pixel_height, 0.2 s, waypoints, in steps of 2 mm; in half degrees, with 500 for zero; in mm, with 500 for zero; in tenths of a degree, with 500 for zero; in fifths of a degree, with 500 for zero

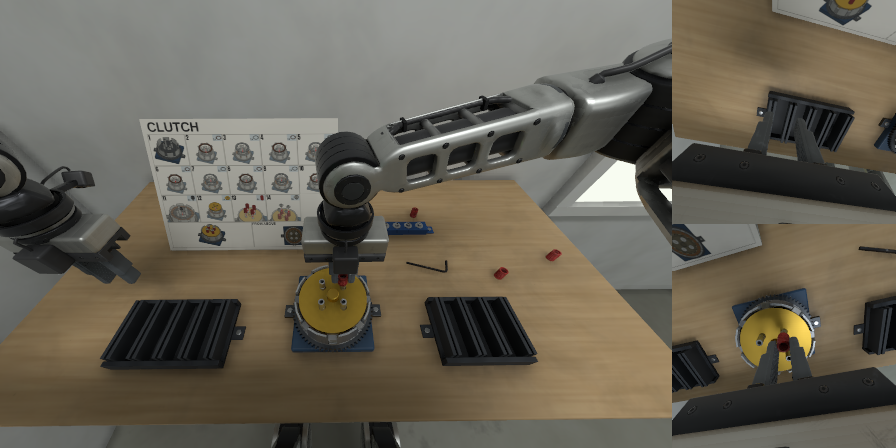R 12 340 198, 0 100 0, 100 0 1, 17. L -360 328 191, 0 100 0, 100 0 0, 30. Base. Head 0 47. Camera 1310, 0 73 68, 100 0 0

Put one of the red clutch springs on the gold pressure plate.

R342274484500500500483 B500500500
